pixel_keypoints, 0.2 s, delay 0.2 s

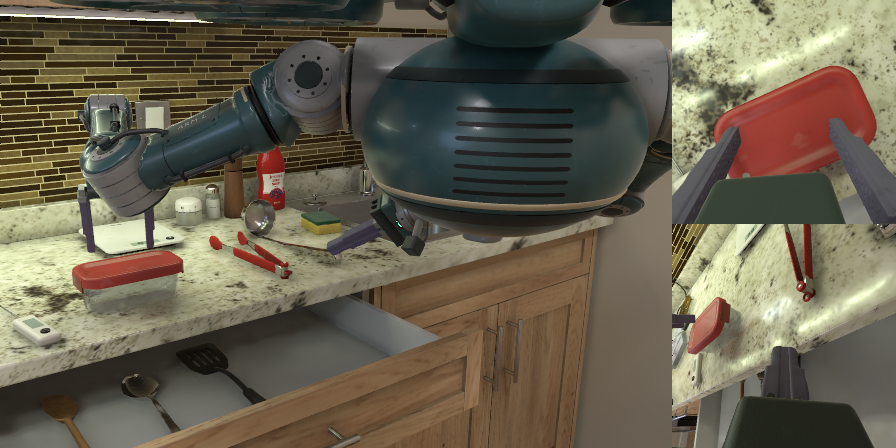R 0 38 1107, -80 40 45, 59 67 46, 0. L -353 29 1076, -11 82 57, 95 -7 29, 80. Camera 1328, 1 -97 -26

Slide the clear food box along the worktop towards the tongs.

R558491500494525499503540501 L281451505318537506254546506
